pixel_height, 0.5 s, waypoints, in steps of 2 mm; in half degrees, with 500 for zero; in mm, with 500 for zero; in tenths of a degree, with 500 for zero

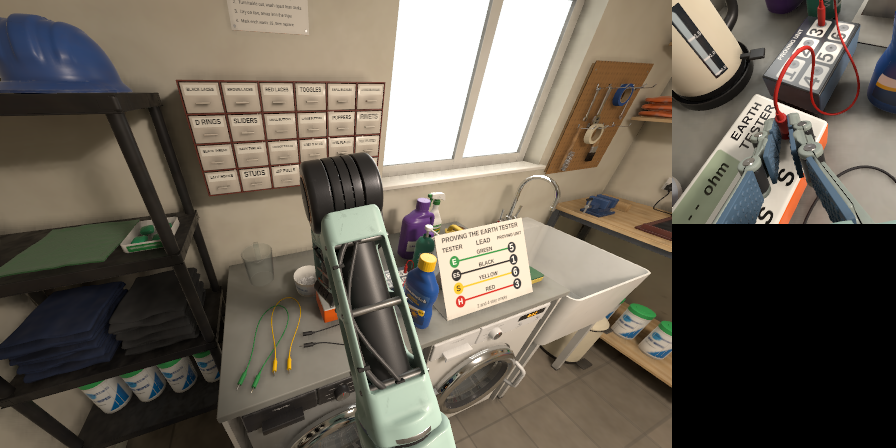R 98 612 617, 39 65 65, 86 0 -51, 11. Base. Camera 1605, 0 49 87, 100 0 0

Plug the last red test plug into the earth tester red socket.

R362289492498500501489 B500500500
